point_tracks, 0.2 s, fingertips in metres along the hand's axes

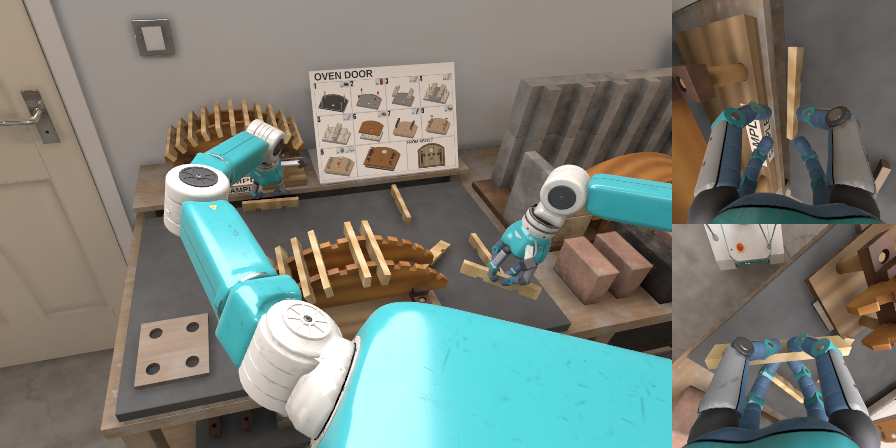R 322 101 860, -26 74 62, -35 -68 65, 13, tips 0 -13 121, 14 0 123, 0 13 123, -13 0 122. L -175 -97 1129, -11 38 92, 80 59 -15, 41, tips 0 27 123, 27 0 123, 0 -27 123, -27 0 123. Base. Camera 1551, 3 -77 -64
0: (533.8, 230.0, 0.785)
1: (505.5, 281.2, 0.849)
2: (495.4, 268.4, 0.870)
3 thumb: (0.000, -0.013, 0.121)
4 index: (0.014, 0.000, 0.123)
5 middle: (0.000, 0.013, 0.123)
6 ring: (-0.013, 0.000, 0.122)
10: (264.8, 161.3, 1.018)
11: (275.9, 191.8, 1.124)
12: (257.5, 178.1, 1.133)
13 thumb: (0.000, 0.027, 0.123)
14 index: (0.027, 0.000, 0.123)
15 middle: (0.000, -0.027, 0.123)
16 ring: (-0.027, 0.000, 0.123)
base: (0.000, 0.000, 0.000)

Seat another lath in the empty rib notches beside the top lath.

0: (524.5, 220.4, 0.775)
1: (491.8, 269.7, 0.843)
2: (487.2, 261.9, 0.857)
3 thumb: (0.000, 0.013, 0.102)
4 index: (-0.025, 0.000, 0.086)
5 middle: (0.000, -0.025, 0.086)
6 ring: (0.025, 0.000, 0.086)
10: (264.8, 161.2, 1.018)
11: (275.9, 191.8, 1.124)
12: (257.4, 178.1, 1.133)
14 index: (0.028, 0.000, 0.123)
15 middle: (0.000, -0.028, 0.123)
